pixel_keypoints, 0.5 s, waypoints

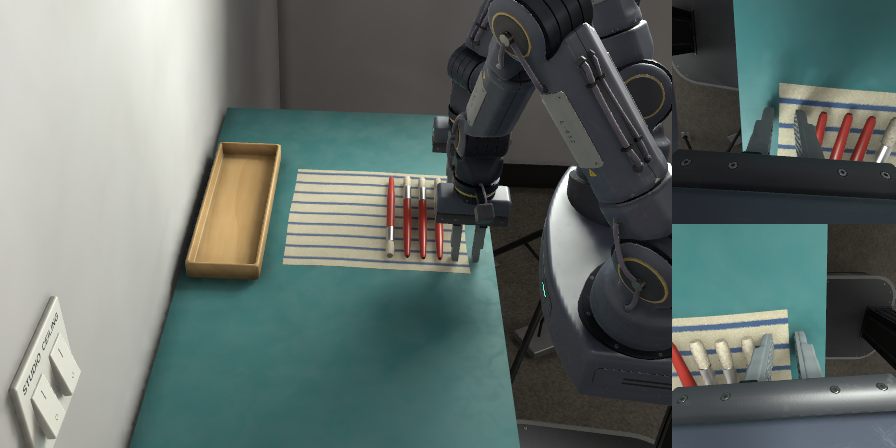R 221 -75 1587, -2 79 61, 100 6 -4, 22. L 208 46 1430, -2 79 61, -100 -6 4, 21. Base. Camera 1783, 1 -79 -61

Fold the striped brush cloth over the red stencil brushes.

R629352501616437501627438501 L635453501621543501633543501 B500500500
